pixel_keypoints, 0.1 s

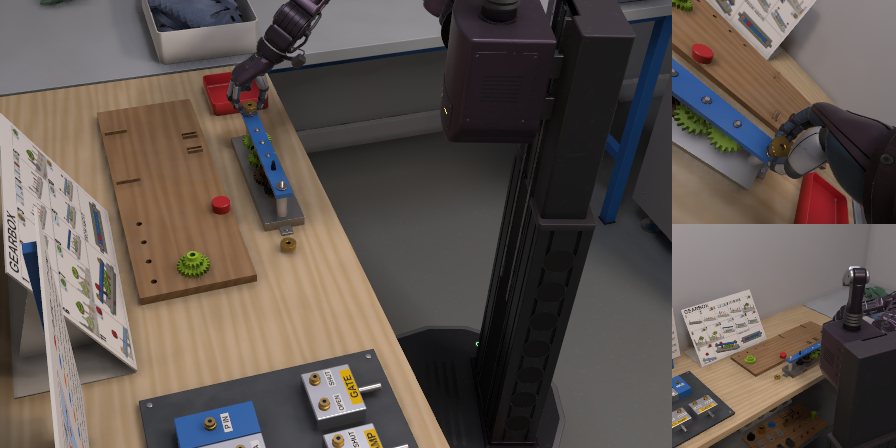R -181 -247 1866, -3 76 65, -95 18 -24, 23, tips 13 20 104, 20 56 105, 5 56 105, -8 34 53, -18 33 48. Base. Camera 1131, 3 -76 -65

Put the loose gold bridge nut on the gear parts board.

R411246499419320498406323500t501515497i498491497m499491496r500500499l500500499 B500500500
